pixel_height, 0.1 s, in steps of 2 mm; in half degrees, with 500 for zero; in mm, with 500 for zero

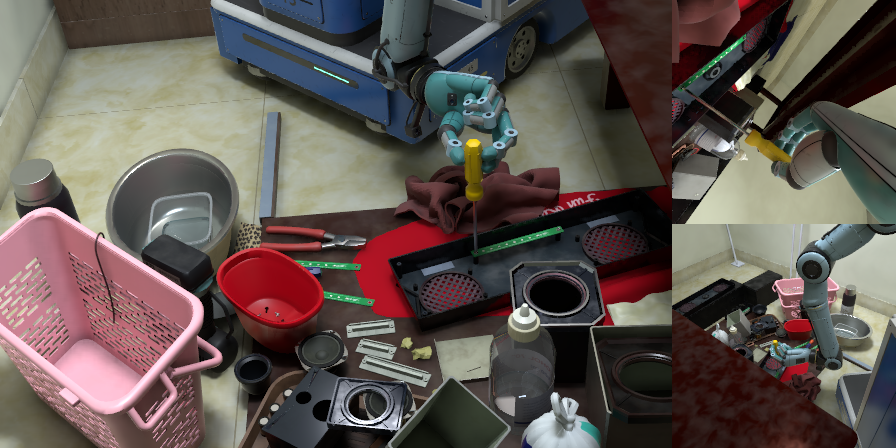R 116 777 1033, -15 -2 -99, 99 2 -15, 17, tips 18 39 148, 29 74 149, 8 73 149, -12 51 66, -26 49 61. Camera 1002, -6 65 76, 100 10 0

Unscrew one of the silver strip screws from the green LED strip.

R471156112500471500485t504530488i497482494m499485493r500500500l501499501
